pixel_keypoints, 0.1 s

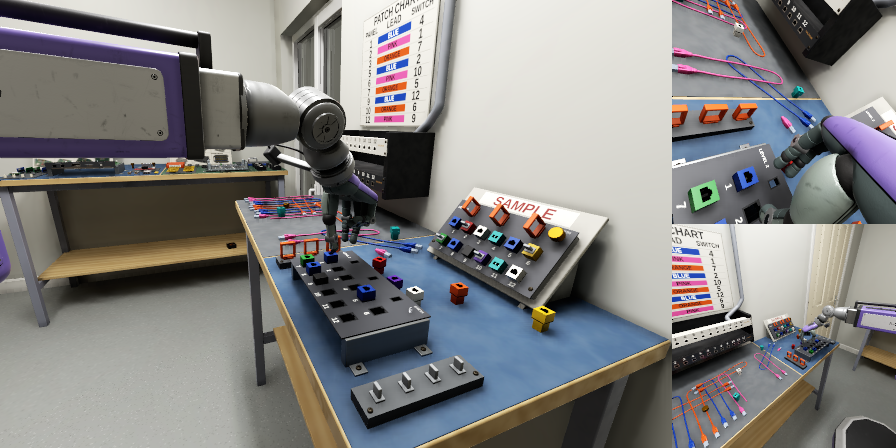R 11 28 566, -3 96 29, 53 -23 82, 37, tips 15 21 122, 24 74 123, 6 74 123, -9 32 79, -18 32 70. Base. Camera 285, 2 -96 -29

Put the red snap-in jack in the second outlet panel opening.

R517420523501522535528513512t500500500i500501500m500500500r500500499l501500500 B500500500
